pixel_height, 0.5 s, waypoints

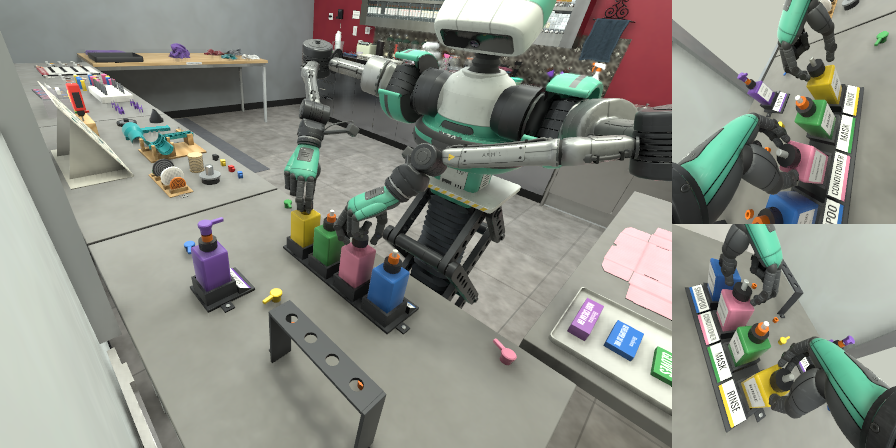R -39 405 738, 0 100 1, -17 1 -99, 43, tips 15 17 124, 24 75 126, 6 76 125, -10 40 66, -22 39 60. L 86 407 595, 0 100 0, 100 0 -5, 43, tips 14 -18 124, 24 -76 126, 7 -76 125, -10 -40 66, -22 -39 59. Base. Camera 561, 4 53 84, 100 -8 0

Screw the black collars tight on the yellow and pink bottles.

R305201157499407499499t500500500i500500500m500500500r500501499l501500500 L359236156499406500500t500500500i499500500m500500500r500500501l501499499 B500500500
